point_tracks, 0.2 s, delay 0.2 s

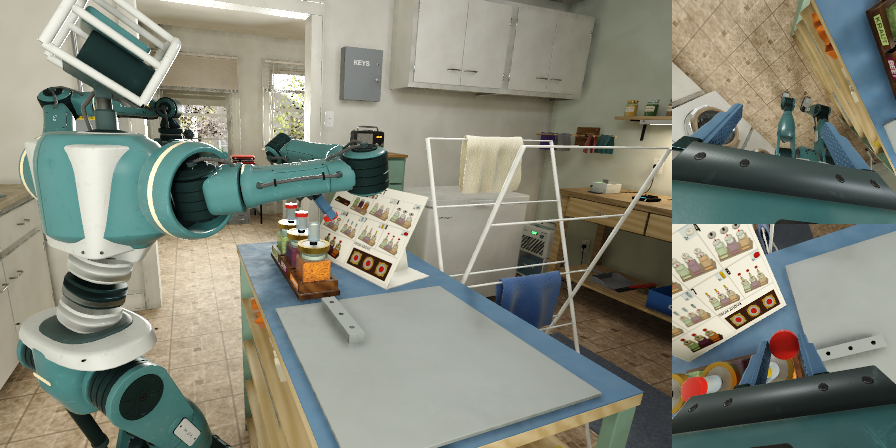R -20 -31 1021, 56 74 39, 31 25 -92, 39. L -498 -139 1182, -3 97 25, 87 15 -46, 110. Base. Camera 469, 3 -97 -25
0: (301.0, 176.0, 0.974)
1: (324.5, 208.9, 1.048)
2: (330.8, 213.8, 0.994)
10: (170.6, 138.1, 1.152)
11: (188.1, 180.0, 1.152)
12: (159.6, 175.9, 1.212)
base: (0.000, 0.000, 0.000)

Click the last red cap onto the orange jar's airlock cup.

0: (282.8, 175.6, 0.997)
1: (307.8, 207.1, 1.069)
2: (313.0, 210.9, 1.025)
10: (170.5, 138.1, 1.152)
11: (188.1, 179.9, 1.152)
12: (159.6, 175.9, 1.212)
